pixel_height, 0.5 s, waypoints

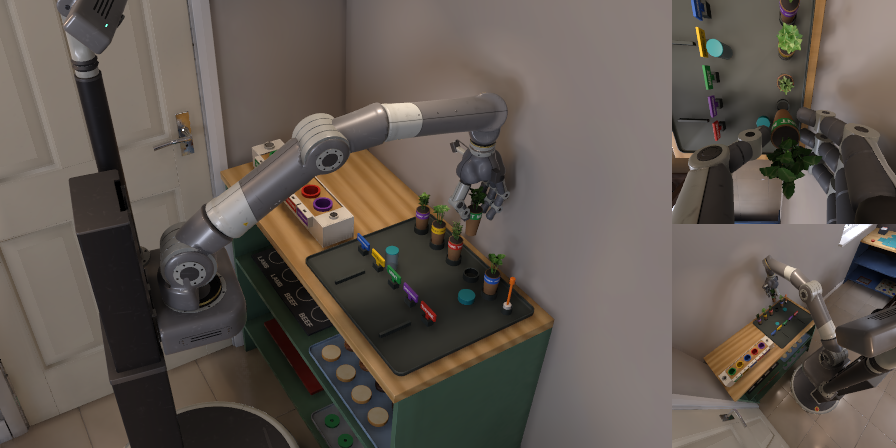R 345 1085 1414, 3 100 2, 87 -4 50, 34, tips 0 -28 175, 30 25 177, 0 29 178, -30 25 177. Base. Camera 1309, 0 62 78, 100 0 0

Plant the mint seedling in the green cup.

R420180230500501500485t500504499i500500500m500494499r500500500 B500500500
